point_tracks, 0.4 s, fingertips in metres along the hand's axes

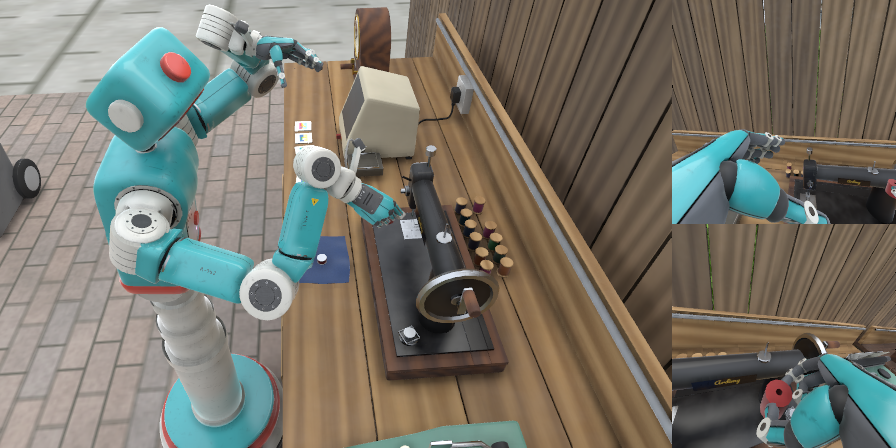R 90 -21 800, 37 27 89, 77 45 -45, 10, tips 11 16 72, 11 43 73, 4 29 44, -7 27 40, -14 27 36. L -61 -264 833, 56 83 -1, -79 53 -29, 63, tips 10 8 81, 14 -69 82, 3 -70 83, -8 -70 80, -19 -69 68. Camera 820, -1 -71 -71
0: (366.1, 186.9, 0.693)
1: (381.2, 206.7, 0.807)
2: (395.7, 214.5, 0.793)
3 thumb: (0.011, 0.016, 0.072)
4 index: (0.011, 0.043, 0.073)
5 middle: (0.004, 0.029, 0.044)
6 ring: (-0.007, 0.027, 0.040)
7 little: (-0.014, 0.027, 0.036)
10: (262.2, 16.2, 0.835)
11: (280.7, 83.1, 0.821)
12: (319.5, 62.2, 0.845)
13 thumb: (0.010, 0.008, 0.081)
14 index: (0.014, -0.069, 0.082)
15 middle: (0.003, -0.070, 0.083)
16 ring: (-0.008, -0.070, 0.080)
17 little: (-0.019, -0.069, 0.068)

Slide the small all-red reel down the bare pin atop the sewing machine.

0: (408.9, 198.7, 0.660)
1: (422.9, 220.0, 0.770)
2: (433.2, 225.9, 0.760)
3 thumb: (0.012, 0.020, 0.071)
4 index: (0.012, 0.038, 0.070)
5 middle: (0.004, 0.029, 0.045)
6 ring: (-0.007, 0.028, 0.039)
10: (262.4, 16.3, 0.834)
11: (280.8, 83.2, 0.821)
12: (319.7, 62.4, 0.845)
